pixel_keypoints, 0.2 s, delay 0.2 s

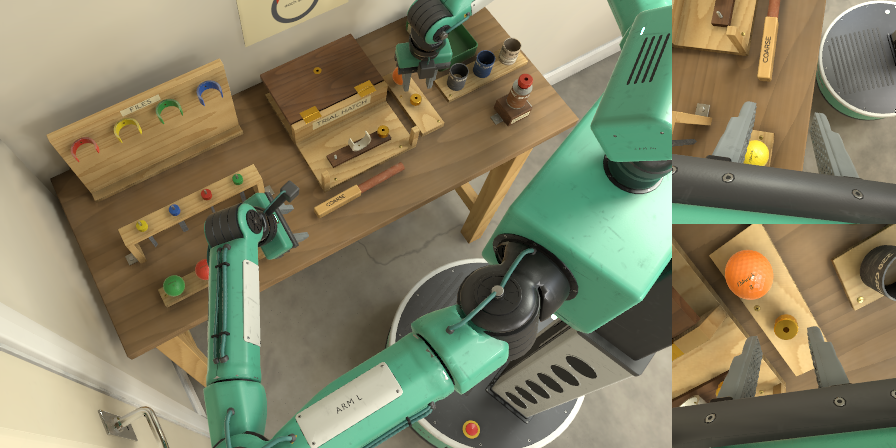R 183 -316 1412, 0 39 92, 99 -14 6, 42. L -80 -1 1193, 40 -5 92, 49 86 -17, 50. Base. Camera 1261, 0 -39 -92

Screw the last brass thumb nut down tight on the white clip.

R586253518567305517592300517 L425502500 B500500500
